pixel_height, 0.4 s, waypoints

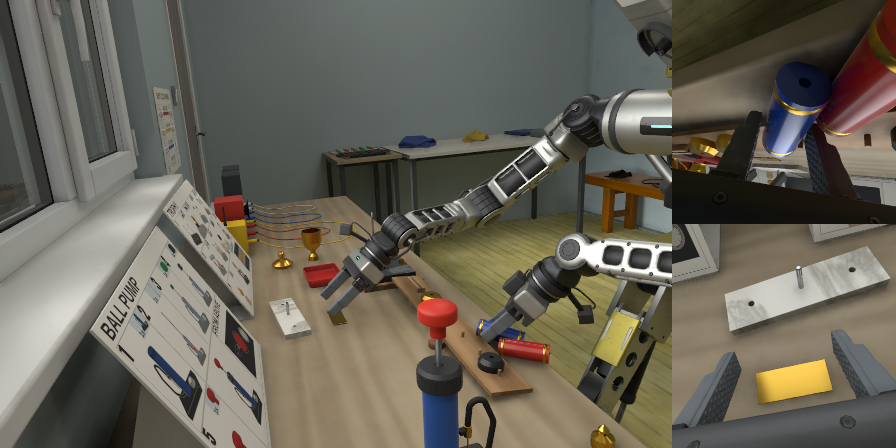R -46 422 980, -75 64 -15, -20 0 98, 80. L 250 433 826, -58 74 33, -50 -1 -87, 39. Base. Camera 463, -2 25 97, 100 8 0

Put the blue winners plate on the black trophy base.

L491325034500500500462
